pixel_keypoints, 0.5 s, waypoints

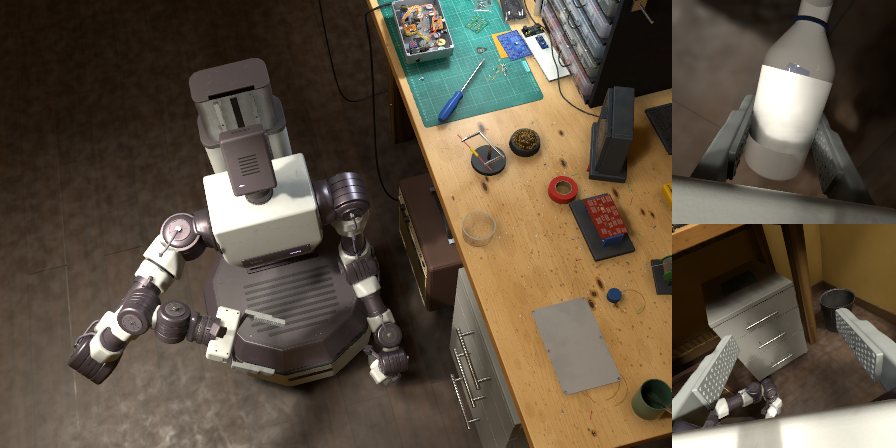R -136 270 1755, 96 25 10, -18 87 -47, 104. L 154 472 2528, -5 33 94, 81 -53 23, 53. Camera 2459, -8 -50 -86

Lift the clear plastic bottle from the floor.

R385662500444643500432721500 L547722494555725493536733498
